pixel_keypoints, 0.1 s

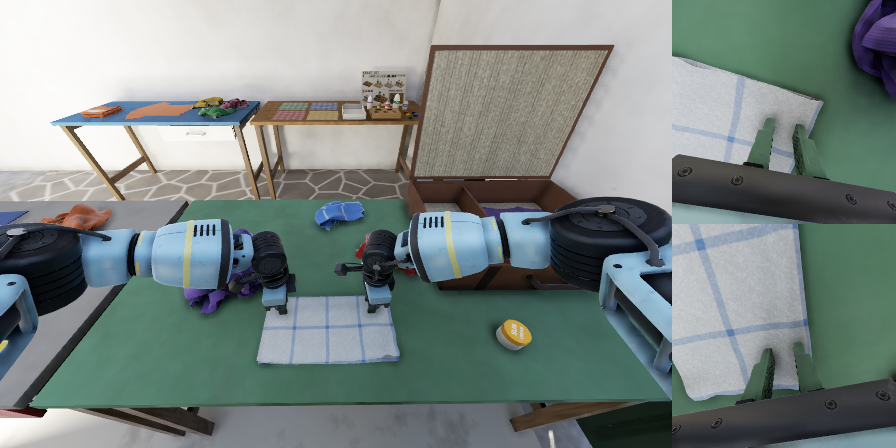R 93 215 607, -1 76 65, -9 -65 75, 24. L -142 218 604, 1 76 65, -10 -65 75, 23. Base. Head 0 41. Camera 1376, 0 -75 -66

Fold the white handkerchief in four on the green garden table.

R539577503535630498532604508 L439579504447606508446632498 E500500
